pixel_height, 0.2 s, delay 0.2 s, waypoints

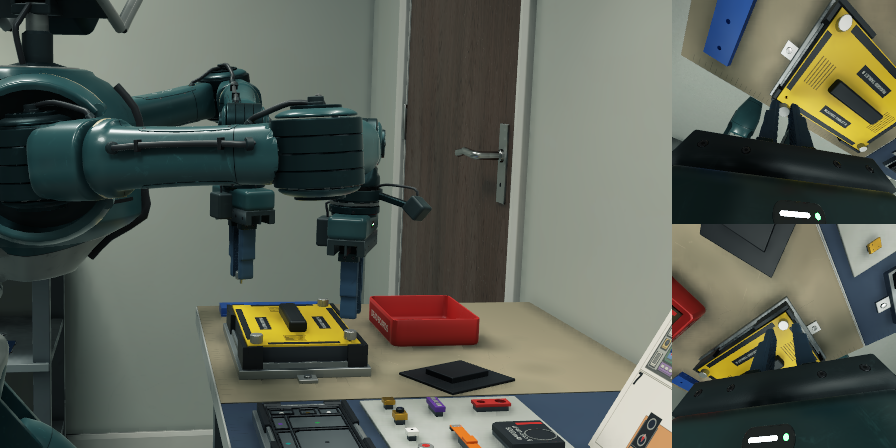R 28 284 1251, 0 100 -1, -18 -1 -98, 23. L -128 275 1430, 0 100 1, 53 1 -85, 15. Base. Camera 371, 0 14 99, 100 -3 0

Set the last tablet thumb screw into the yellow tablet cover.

R350305087 L241277083499501500494 B500500500
